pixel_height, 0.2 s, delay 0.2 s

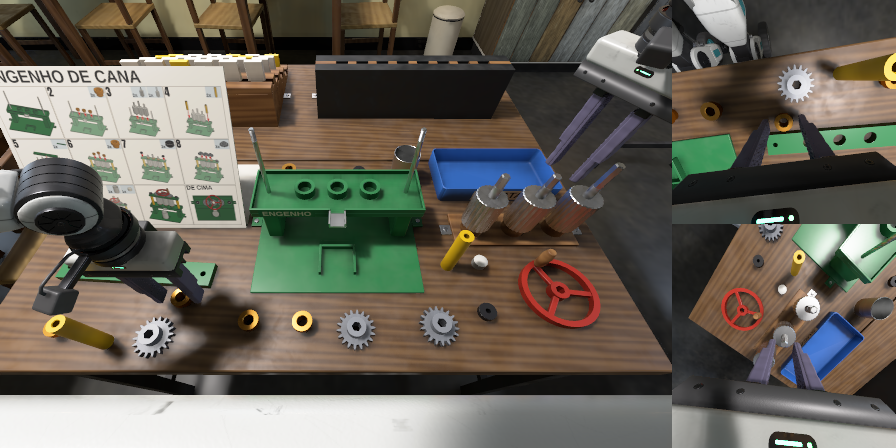R 368 321 339, 0 100 0, -50 0 86, 32. L -273 479 187, 0 100 0, -100 0 0, 54. Base. Head 0 55. Camera 510, 0 82 57, 100 0 0

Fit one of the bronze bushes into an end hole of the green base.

R568164189 L179295023500500500500 B500500500
